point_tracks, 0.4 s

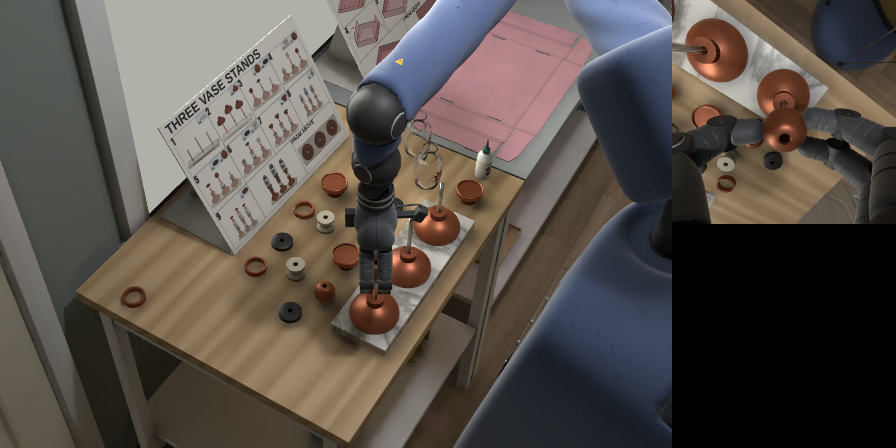R 68 83 1613, 2 68 73, -1 73 -68, 32, tips 0 -29 158, 15 26 160, -15 24 160. Base. Camera 1399, 1 -67 -74
0: (374.4, 223.6, 1.525)
1: (373.5, 259.0, 1.630)
2: (374.0, 281.9, 1.595)
3: (0.000, -0.029, 0.158)
4: (0.015, 0.026, 0.160)
5: (-0.015, 0.024, 0.160)
base: (0.000, 0.000, 0.000)

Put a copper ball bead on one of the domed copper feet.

0: (375.0, 228.9, 1.534)
1: (374.5, 267.0, 1.635)
2: (374.9, 283.4, 1.609)
3: (0.000, -0.024, 0.156)
4: (0.015, 0.020, 0.158)
5: (-0.015, 0.021, 0.159)
